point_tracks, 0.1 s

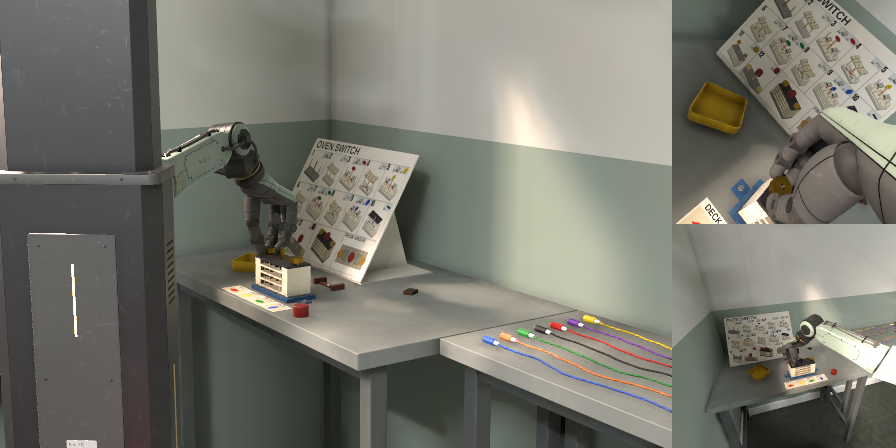R -140 44 2200, 1 98 19, 65 -15 74, 17, tips 20 37 148, 31 71 150, 8 74 149, -13 48 77. Base. Camera 545, 0 -98 -19
0: (266.3, 187.2, 2.177)
1: (261.2, 245.8, 2.187)
2: (273.5, 242.9, 2.214)
3: (0.020, 0.037, 0.148)
4: (0.031, 0.071, 0.150)
5: (0.008, 0.074, 0.149)
6: (-0.013, 0.048, 0.077)
base: (0.000, 0.000, 0.000)

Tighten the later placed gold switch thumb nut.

0: (266.3, 187.2, 2.177)
1: (263.4, 245.1, 2.193)
2: (271.4, 243.6, 2.208)
3: (0.022, 0.057, 0.141)
4: (0.029, 0.060, 0.145)
5: (0.008, 0.065, 0.145)
6: (-0.013, 0.048, 0.074)
